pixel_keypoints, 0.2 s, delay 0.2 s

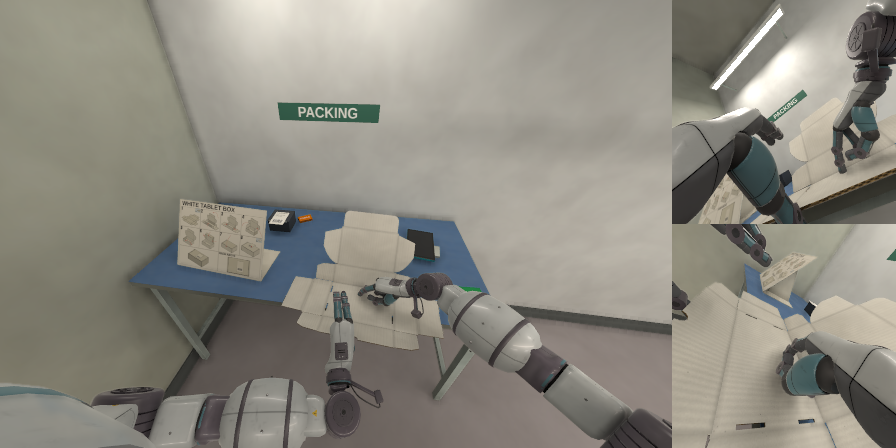R 169 306 865, -14 74 66, -77 -50 40, 0, tips 44 95 117, 40 138 149, 7 50 80. L 18 301 727, -5 -12 99, 3 99 12, 119, tips 20 19 150, 30 -130 153, 6 -130 155. Base. Head 17 36. Camera 1550, 0 -82 -58

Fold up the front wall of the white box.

R549593510545622507540617508t500500500i499495502m500500500 L511624541508629528507572542t502490503i500500500m500500500 B500500500
